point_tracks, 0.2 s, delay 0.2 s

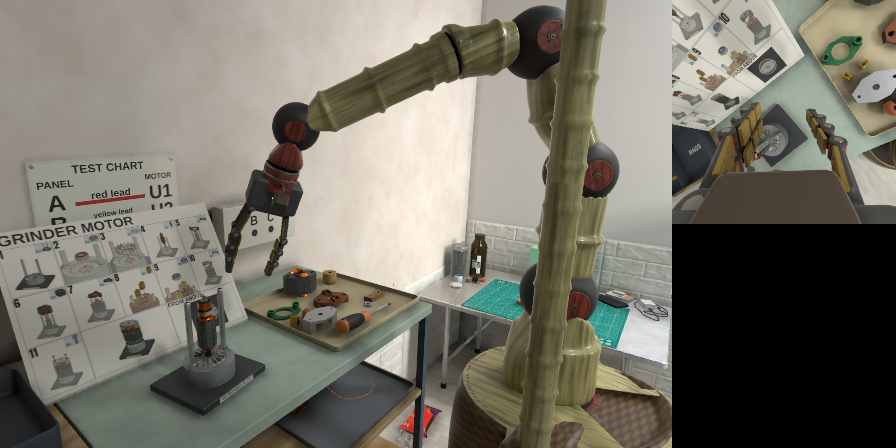R -166 74 808, -35 87 35, 90 22 37, 65. Camera 440, 0 -97 -22
0: (268.1, 206.8, 0.767)
1: (227.9, 256.9, 0.793)
2: (270.8, 265.2, 0.824)

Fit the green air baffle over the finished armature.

0: (271.5, 214.9, 0.832)
1: (242.9, 263.1, 0.874)
2: (281.4, 273.9, 0.865)
